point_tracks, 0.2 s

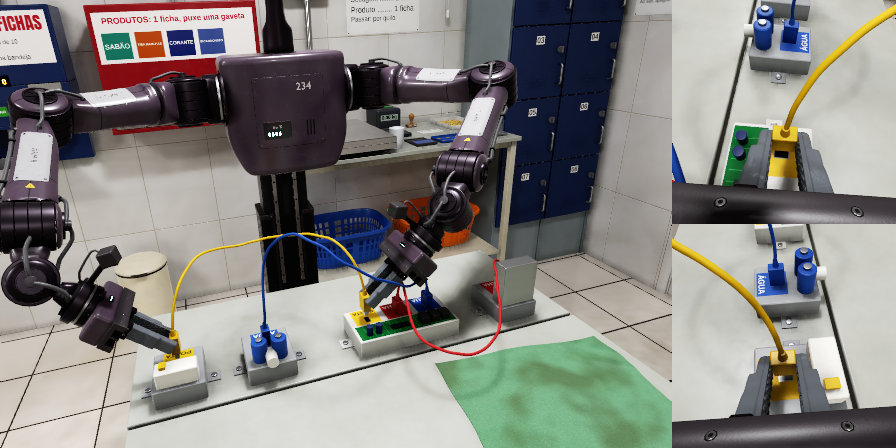R -268 184 730, 75 50 42, 28 33 -90, 21. L 61 129 820, -67 74 6, -31 -36 88, 21. Base. Camera 520, -5 -92 -39
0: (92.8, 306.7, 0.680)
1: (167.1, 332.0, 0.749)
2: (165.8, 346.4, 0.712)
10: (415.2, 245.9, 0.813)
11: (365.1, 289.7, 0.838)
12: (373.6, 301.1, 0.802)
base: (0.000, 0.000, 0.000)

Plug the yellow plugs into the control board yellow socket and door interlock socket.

0: (92.8, 306.7, 0.680)
1: (166.8, 335.5, 0.739)
2: (166.1, 342.5, 0.721)
10: (415.3, 246.0, 0.813)
11: (367.2, 292.5, 0.829)
12: (371.4, 298.1, 0.812)
